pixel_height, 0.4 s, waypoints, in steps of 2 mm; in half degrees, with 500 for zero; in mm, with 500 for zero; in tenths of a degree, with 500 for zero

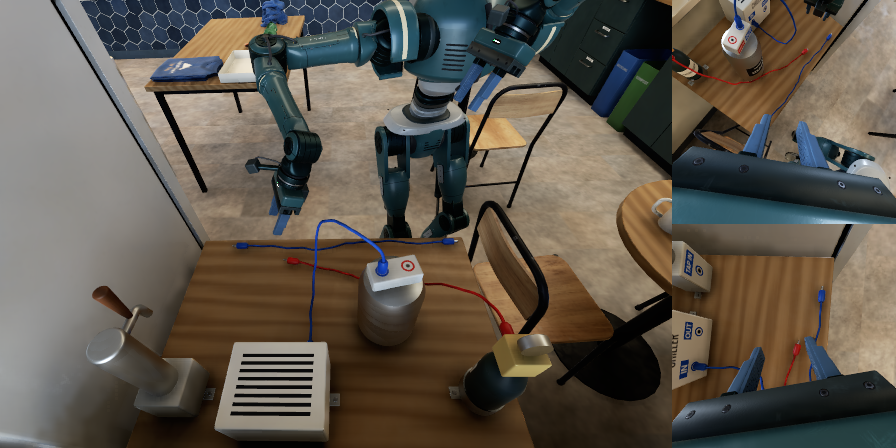R -165 534 499, -41 90 -11, -28 -1 96, 57. L 265 306 617, -44 88 -19, -40 0 92, 36. Base. Camera 1487, -3 74 67, 100 4 0

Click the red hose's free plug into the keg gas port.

R292247398500522499500 L466099590 B500500500
